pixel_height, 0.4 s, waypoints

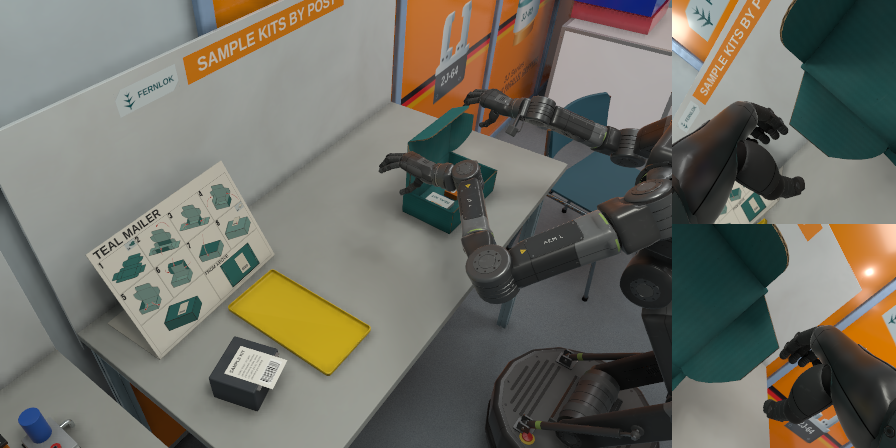R 415 944 1568, -35 77 53, -68 -60 42, 59, tips 15 10 125, 21 83 125, 4 85 125, -12 87 122, -28 93 108. L 144 943 1243, -59 77 25, 54 60 -59, 61, tips 15 -9 125, 21 -84 125, 4 -86 125, -13 -86 122, -27 -85 110. Base. Camera 1125, -1 66 75, 100 2 0

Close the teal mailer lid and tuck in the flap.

R471102224489505482486t500508499i500496500m500495500r500493500l500490501 L394163224485495486487t500489499i500507499m500507500r500506500l500502499 B500500500
